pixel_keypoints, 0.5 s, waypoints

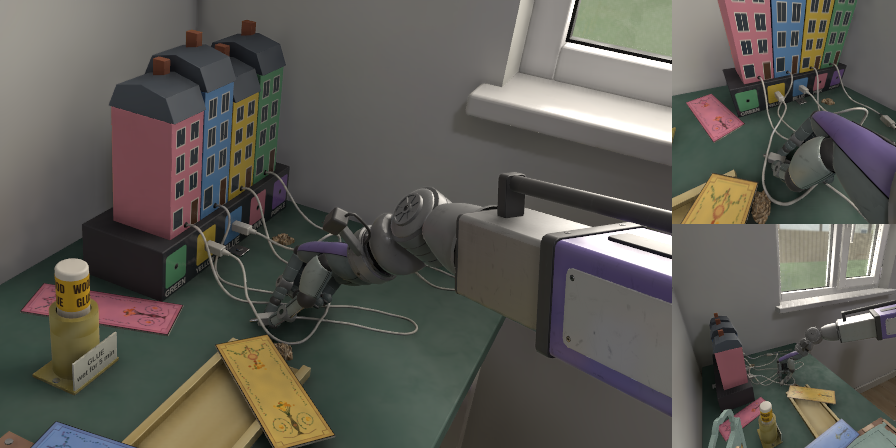R -71 107 944, -61 78 14, -32 -41 86, 0, tips 16 40 122, 16 61 122, 7 34 81, -8 29 72, -16 31 63. Base. Camera 551, 11 -88 -46

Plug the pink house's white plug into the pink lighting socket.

R544471492481589500477578501t500510497i501492498m500499493r500498493l500500494 B500500500
